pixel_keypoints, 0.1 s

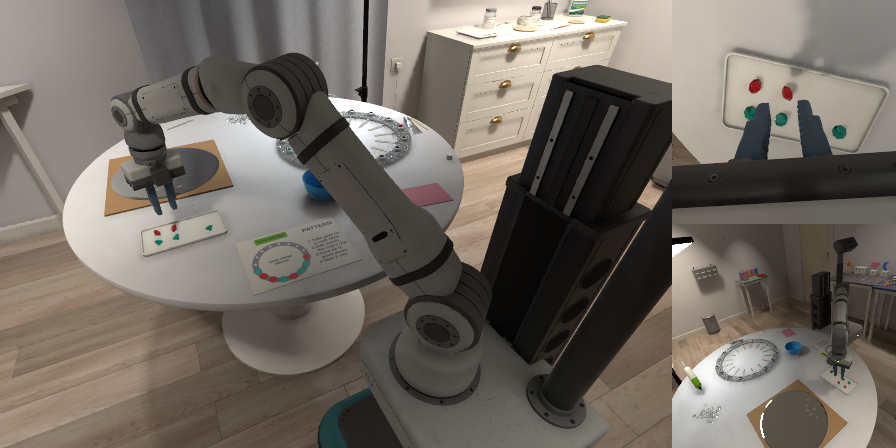R -392 -41 849, -3 80 60, 73 -39 56, 24. Base. Camera 557, -2 -79 -62

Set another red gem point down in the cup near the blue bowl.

R320407508319483496335472507 B500500500
